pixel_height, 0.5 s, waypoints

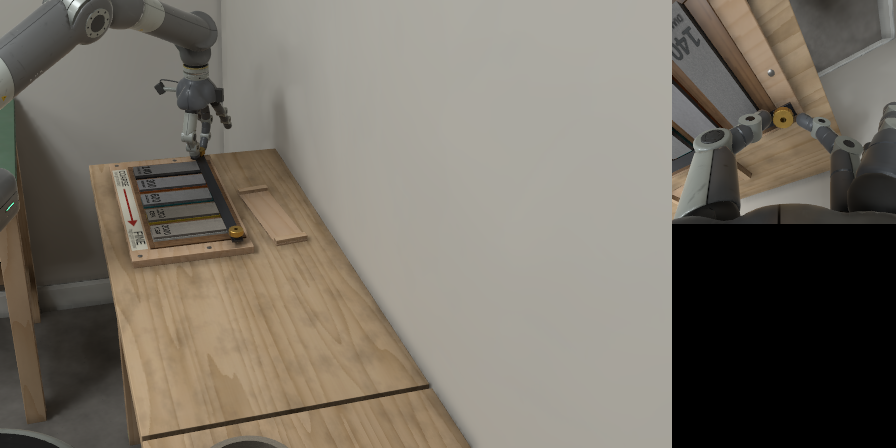R -298 854 1966, 0 100 0, 23 0 97, 34, tips 0 -30 176, 30 125 157, 0 27 178, -30 124 157. Base. Camera 911, 2 47 88, 100 -4 0

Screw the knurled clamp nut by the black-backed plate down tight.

R197145057499386500499t500500500i500500500m500500500r500500500
